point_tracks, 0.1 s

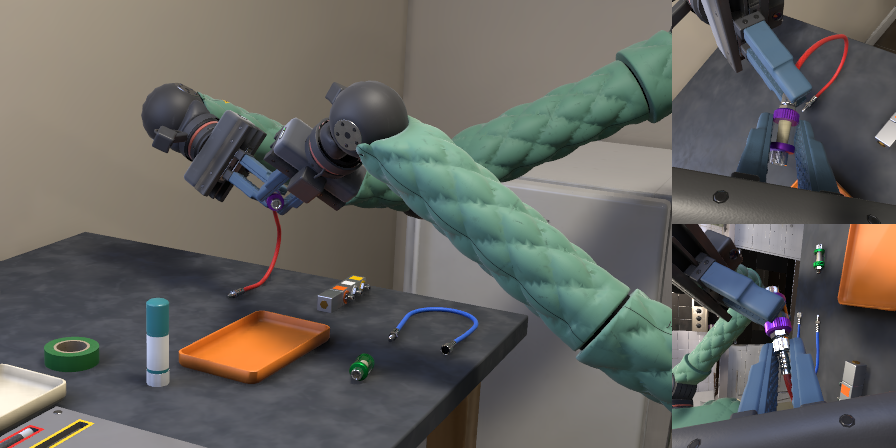R -83 -39 1450, 68 54 -49, -55 82 13, 12. L -75 -33 1410, -54 40 74, 79 55 27, 21. Camera 1352, 4 -96 -26
0: (212.6, 146.1, 1.509)
1: (277.7, 182.6, 1.448)
2: (264.1, 203.0, 1.452)
10: (325.9, 154.3, 1.321)
11: (288.1, 205.7, 1.415)
12: (262.3, 187.8, 1.404)

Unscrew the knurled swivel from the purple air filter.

0: (236.8, 124.3, 1.507)
1: (277.6, 189.8, 1.451)
2: (263.8, 196.7, 1.451)
10: (326.0, 153.4, 1.321)
11: (281.6, 201.3, 1.412)
12: (268.8, 192.4, 1.407)
